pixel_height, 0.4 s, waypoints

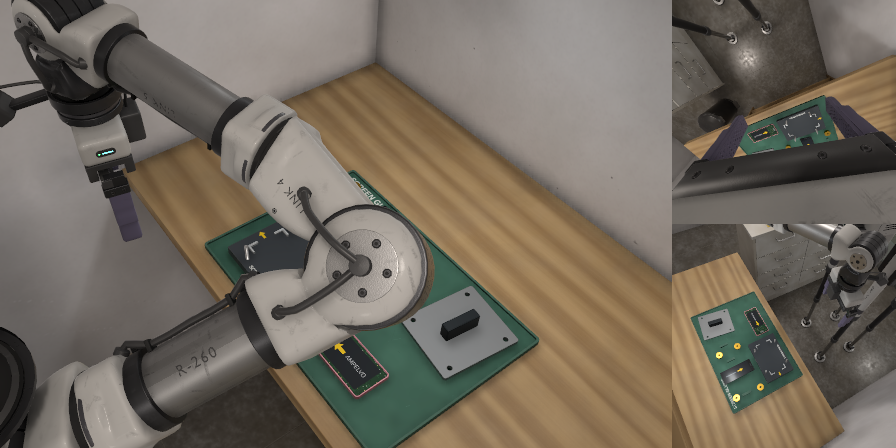R -245 542 552, 0 100 0, -42 0 91, 110. Base. Camera 819, 0 73 68, 100 -1 0

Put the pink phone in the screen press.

R124197272500504500500 B500500500
